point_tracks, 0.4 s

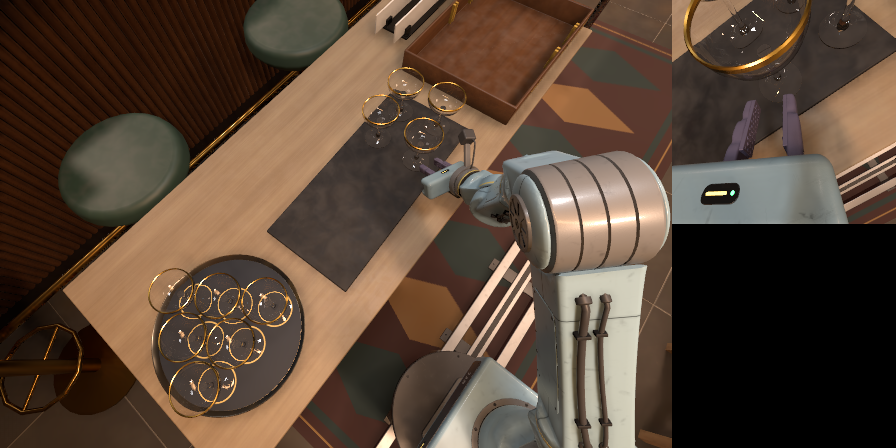R 236 -141 765, -35 -51 78, 90 -42 13, 28. Base. Camera 731, -5 -38 -93
0: (470.4, 184.1, 0.671)
1: (426.8, 167.0, 0.762)
2: (444.3, 158.9, 0.768)
base: (0.000, 0.000, 0.000)

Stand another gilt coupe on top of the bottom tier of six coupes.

0: (454.6, 174.8, 0.709)
1: (414.9, 159.4, 0.800)
2: (431.6, 151.8, 0.806)
